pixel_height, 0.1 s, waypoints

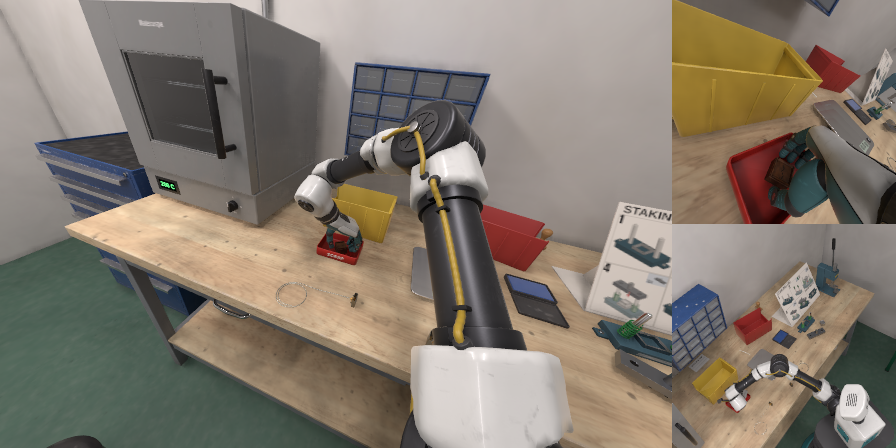R 55 426 565, -4 99 12, 96 0 28, 44, tips 15 19 124, 21 77 126, 4 78 125, -13 74 121, -28 77 109. Base. Head -48 27. Camera 456, 5 53 85, 100 -10 0

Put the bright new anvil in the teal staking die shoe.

R340237052500499500501t500497500i500499500m500498500r500501500l500502500 B500500500 E501500
